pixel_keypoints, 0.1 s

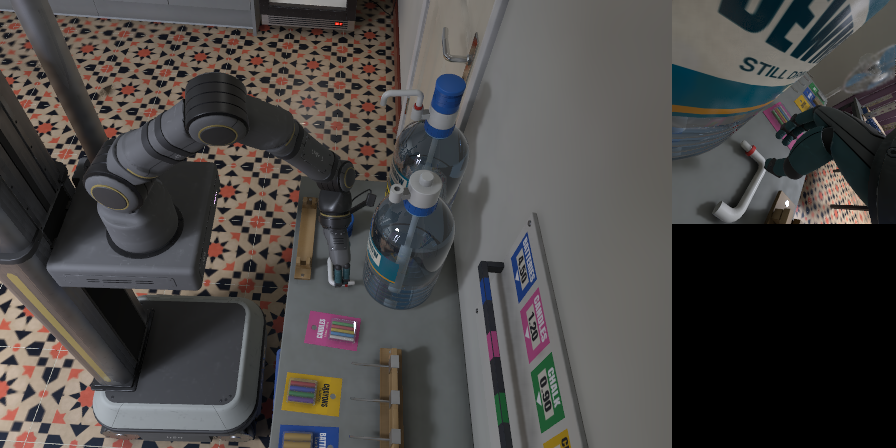R 8 102 1099, -5 59 81, 6 81 -59, 30, tips 13 18 104, 20 60 105, 5 60 105. Base. Camera 1010, 5 -58 -81

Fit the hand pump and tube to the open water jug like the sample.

R505528510502558511504591508t500500500i500500500m500500500
